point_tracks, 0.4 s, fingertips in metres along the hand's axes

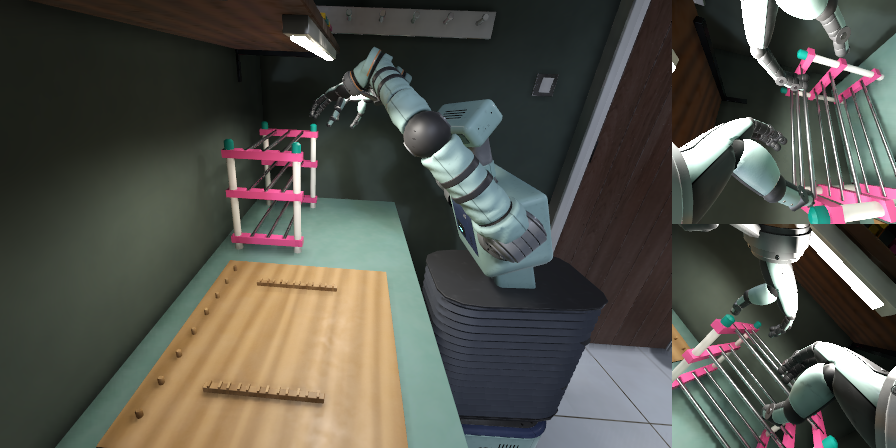R 28 -327 999, -46 83 32, -88 -37 -30, 40, tips 10 11 105, 17 65 106, 4 62 107. L -41 -302 904, -54 82 17, 58 51 -64, 66, tips 13 0 104, 18 -78 106, 3 -78 105. Base. Camera 512, 4 -90 -42
0: (362.1, 83.5, 0.960)
1: (351.9, 124.5, 1.008)
2: (335.5, 115.7, 0.990)
3 thumb: (0.010, 0.011, 0.105)
4 index: (0.017, 0.065, 0.106)
5 middle: (0.004, 0.062, 0.107)
10: (343.6, 80.4, 0.883)
11: (329.3, 122.6, 0.876)
12: (312.9, 113.6, 0.931)
13 thumb: (0.013, 0.000, 0.104)
14 index: (0.018, -0.078, 0.106)
15 middle: (0.003, -0.078, 0.105)
base: (0.000, 0.000, 0.000)

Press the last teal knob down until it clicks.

0: (362.0, 83.5, 0.960)
1: (351.9, 124.6, 1.008)
2: (335.3, 115.7, 0.990)
3 thumb: (0.010, 0.010, 0.104)
4 index: (0.017, 0.066, 0.106)
5 middle: (0.003, 0.062, 0.107)
10: (347.5, 74.1, 0.889)
11: (333.2, 116.0, 0.883)
12: (316.8, 107.4, 0.938)
14 index: (0.018, -0.079, 0.106)
15 middle: (0.003, -0.079, 0.105)
